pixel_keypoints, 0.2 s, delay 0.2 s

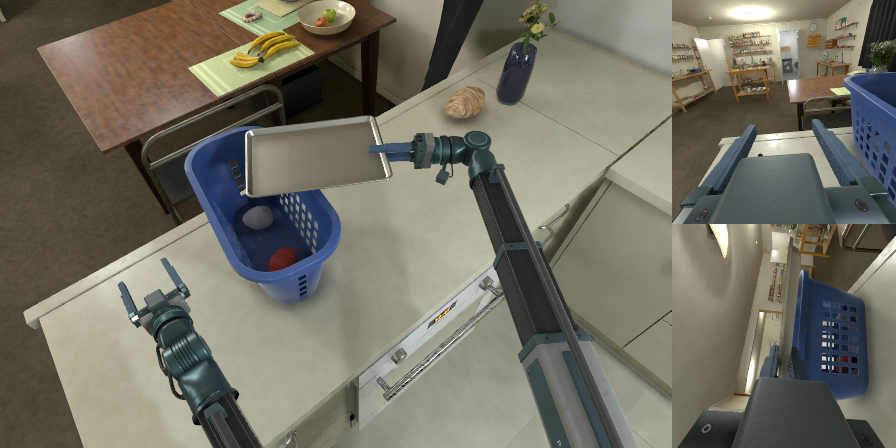R 90 -169 988, -100 3 3, 5 60 80, 15. L -391 106 851, -60 -49 63, 79 -50 35, 80. Camera 965, -4 -61 -79

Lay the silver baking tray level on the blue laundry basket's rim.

R545379519498389504497398492 L329631499332556499286596499
